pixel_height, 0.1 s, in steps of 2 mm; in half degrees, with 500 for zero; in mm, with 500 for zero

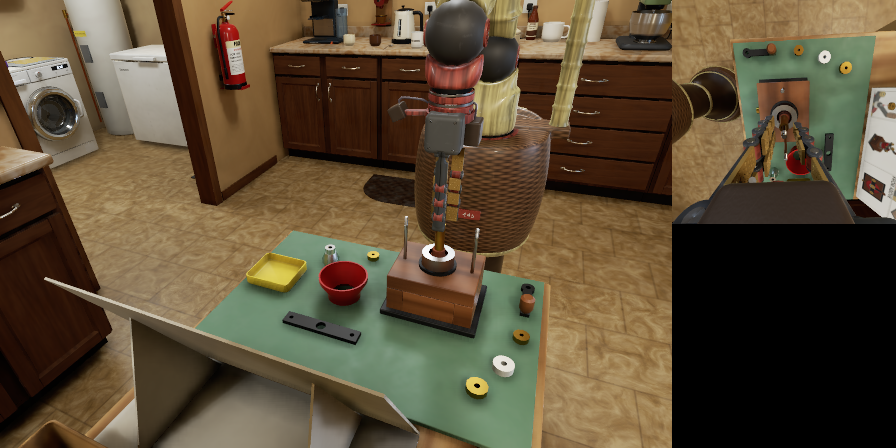R 158 359 625, 1 100 0, -42 1 -91, 29. Camera 1399, -3 51 86, 100 5 0

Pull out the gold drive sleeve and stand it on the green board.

R440223510500500501478
